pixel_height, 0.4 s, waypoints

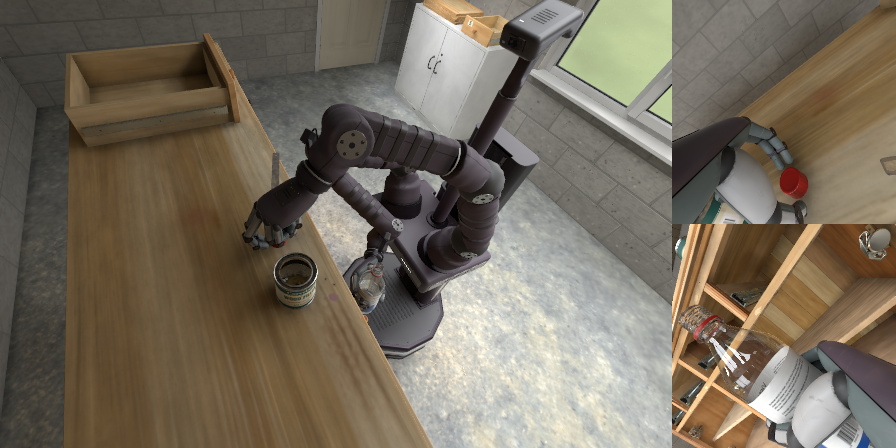R 202 865 395, 29 2 -96, -96 0 -29, 26, tips 15 23 137, 21 67 139, 4 62 139, -13 69 135, -28 83 120. L -66 522 370, -6 100 -3, 87 7 50, 48, tips 15 -11 140, 24 -73 141, 6 -73 141, -9 -32 70, -22 -32 62. Camera 973, 8 79 61, 100 -10 0

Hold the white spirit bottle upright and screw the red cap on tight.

R374300108500500500485t503524494i499482496m500494497r500497499l500497500 L277235450500500500494t500495500i500505500m500505500r500500500l500500500
